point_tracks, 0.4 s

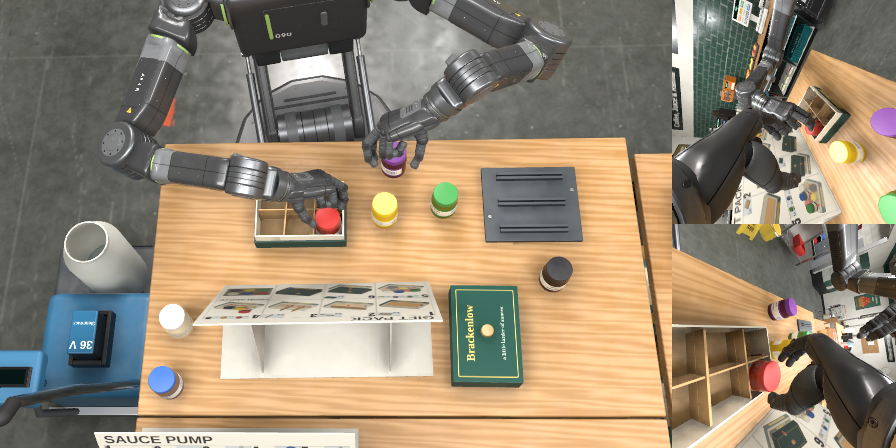R -22 -24 1555, 34 66 67, 77 -61 20, 50, tips 15 13 124, 25 78 125, 6 79 126, -10 43 56, -22 42 51. L 109 -118 1444, -8 77 64, 99 10 0, 60, tips 15 -9 124, 24 -84 126, 6 -84 125, -10 -41 66, -21 -39 59. Base. Camera 1530, -5 -37 -93
0: (302.1, 168.8, 1.474)
1: (310.6, 221.7, 1.548)
2: (337.7, 200.6, 1.562)
3: (0.015, 0.013, 0.124)
4: (0.025, 0.078, 0.125)
5: (0.006, 0.079, 0.126)
6: (-0.010, 0.043, 0.056)
7: (-0.022, 0.042, 0.051)
10: (402.3, 103.5, 1.367)
11: (414.8, 161.6, 1.444)
12: (372.3, 157.1, 1.444)
13: (0.015, -0.009, 0.124)
14: (0.024, -0.084, 0.126)
15: (0.006, -0.084, 0.125)
16: (-0.010, -0.041, 0.066)
17: (-0.021, -0.039, 0.059)
base: (0.000, 0.000, 0.000)

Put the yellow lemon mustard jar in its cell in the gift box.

0: (268.3, 169.1, 1.425)
1: (270.4, 225.7, 1.497)
2: (306.7, 206.4, 1.509)
3: (0.015, 0.009, 0.124)
4: (0.024, 0.084, 0.125)
5: (0.006, 0.084, 0.126)
6: (-0.010, 0.041, 0.063)
7: (-0.021, 0.039, 0.057)
10: (388.5, 131.8, 1.441)
11: (406.0, 184.2, 1.517)
12: (365.2, 182.3, 1.521)
16: (-0.010, -0.041, 0.065)
